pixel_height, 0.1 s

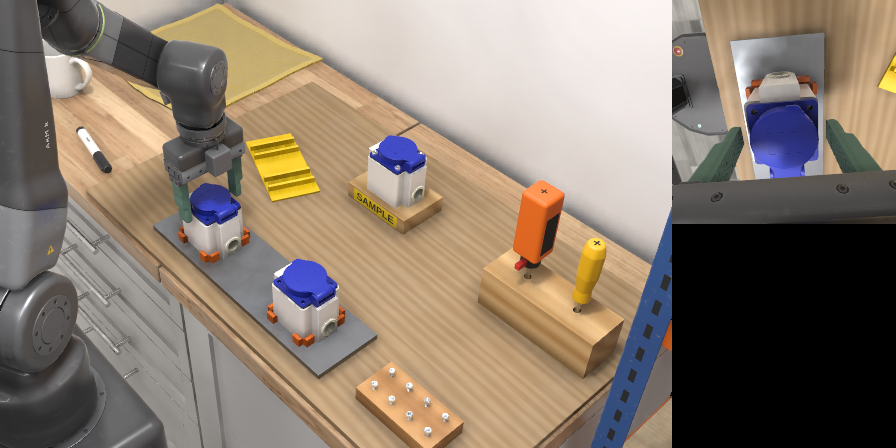R -180 891 1041, 1 100 0, 74 -1 67, 80. Base. Camera 991, 1 67 74, 100 -1 0

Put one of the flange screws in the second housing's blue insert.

R209189120500500500500 B500500500
